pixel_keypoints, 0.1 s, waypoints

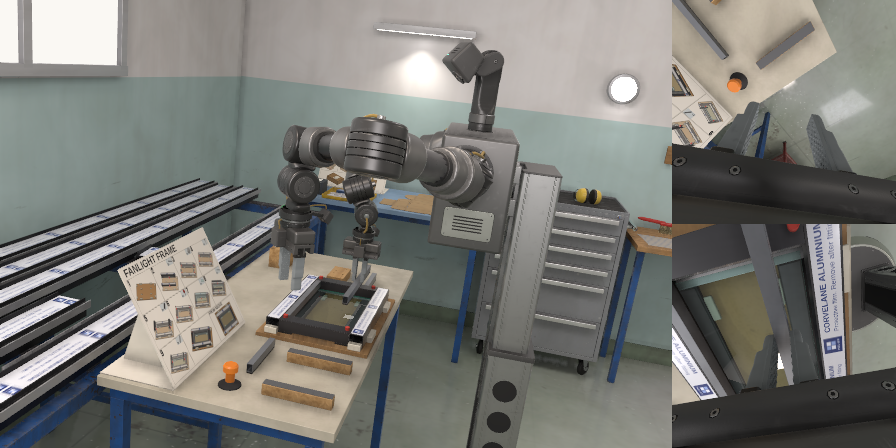R 70 166 2000, -10 96 25, 96 16 -22, 15. L -98 117 1370, -10 96 25, 46 27 -84, 54. Base. Camera 1593, 11 -96 -25

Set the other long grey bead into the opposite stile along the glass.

R529530477521585476527587478 L458500501 B500500500
